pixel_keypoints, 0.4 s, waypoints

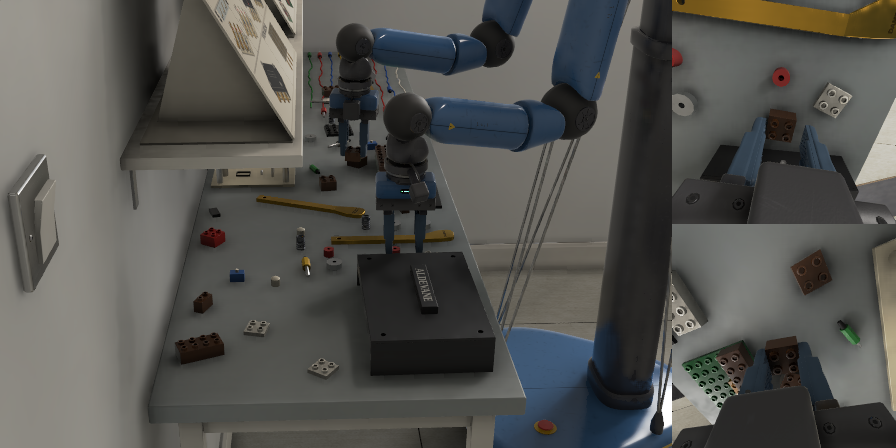R 37 -155 1908, 0 90 43, -99 -7 15, 30. L 113 35 1535, 1 91 42, 100 0 -2, 38. Base. Camera 1505, -1 -91 -42

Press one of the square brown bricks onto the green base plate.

R538299499545386494531379504 L568430500584530500549530500 B500500500
